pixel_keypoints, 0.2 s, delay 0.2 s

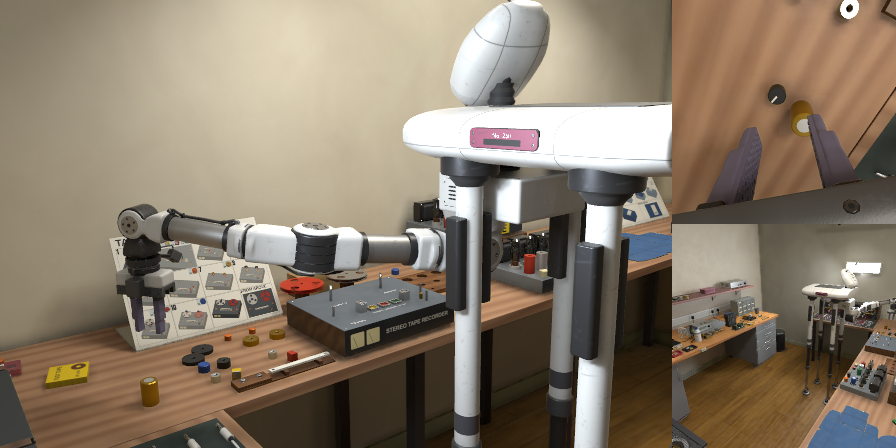R -390 214 1268, 3 98 21, 95 3 -31, 39. Base. Camera 610, -3 -98 -21

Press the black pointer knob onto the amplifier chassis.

R309568500 B502517500
